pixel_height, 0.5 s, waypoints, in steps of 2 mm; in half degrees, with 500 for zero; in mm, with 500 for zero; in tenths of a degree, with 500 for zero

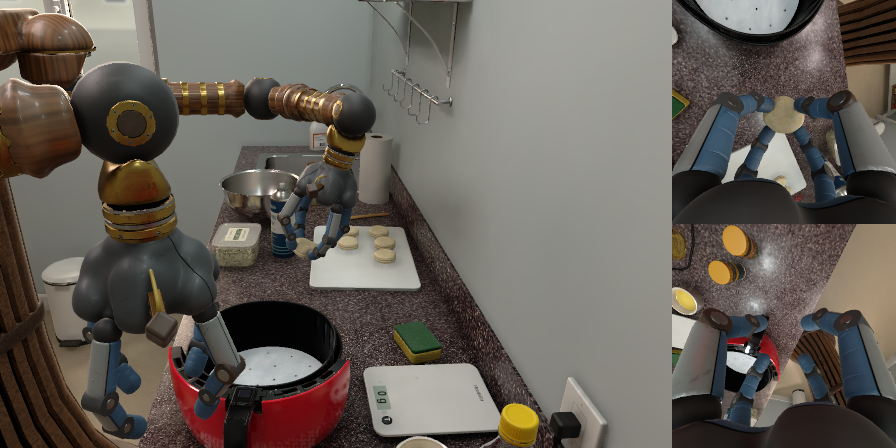R -168 369 419, 0 100 0, -93 0 36, 72, tips 0 -45 179, 46 0 179, 0 46 178, -46 0 179. L -51 463 967, -32 95 -4, -84 -30 -44, 46, tips 0 33 179, 32 0 179, 0 -33 179, -34 0 178. Base. Camera 1567, 1 40 92, 100 -2 0

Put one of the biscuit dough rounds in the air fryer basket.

R165389599500500500499t500500500i500500500m500500500r500500500 L261295546483529523499t500499499i499500500m500501500r501500500 B500500500
